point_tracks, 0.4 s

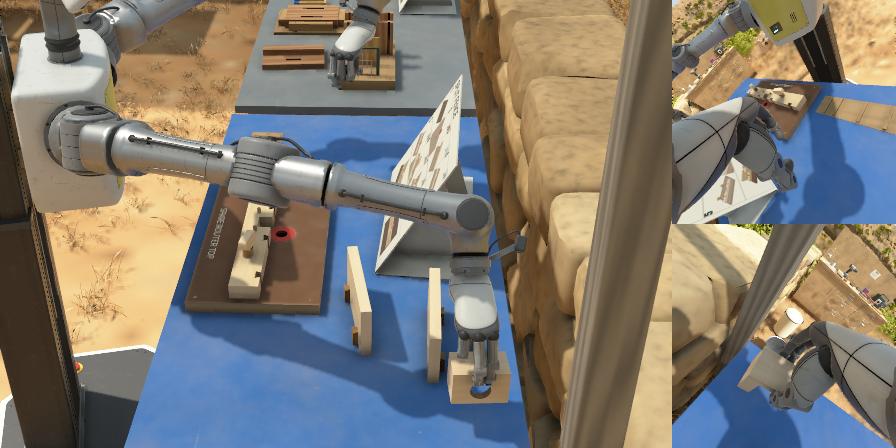R 230 224 1531, 1 84 54, 1 54 -84, 50, tips 13 17 134, 26 84 135, 7 84 136, -11 46 61. L 22 -334 2272, 1 84 54, 55 -46 70, 19, tips 16 -25 122, 17 -76 124, 7 -47 80, -11 -44 71. Camera 1923, -1 -84 -54
0: (483.7, 302.8, 1.466)
1: (475.6, 348.0, 1.560)
2: (481.5, 377.2, 1.501)
3: (0.013, 0.017, 0.134)
4: (0.026, 0.084, 0.135)
5: (0.007, 0.084, 0.136)
6: (-0.011, 0.046, 0.061)
10: (344.2, 34.8, 2.207)
11: (348.7, 79.7, 2.286)
12: (339.8, 85.5, 2.258)
13: (0.016, -0.025, 0.122)
14: (0.017, -0.076, 0.124)
15: (0.007, -0.047, 0.080)
16: (-0.011, -0.044, 0.071)

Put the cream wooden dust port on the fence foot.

0: (469.5, 259.5, 1.460)
1: (464.1, 310.7, 1.548)
2: (464.8, 332.3, 1.501)
3: (0.015, 0.041, 0.129)
4: (0.025, 0.071, 0.133)
5: (0.007, 0.071, 0.133)
6: (-0.011, 0.047, 0.060)
10: (344.2, 34.9, 2.207)
11: (348.8, 79.7, 2.286)
12: (339.8, 85.6, 2.258)
13: (0.016, -0.026, 0.122)
15: (0.007, -0.047, 0.079)
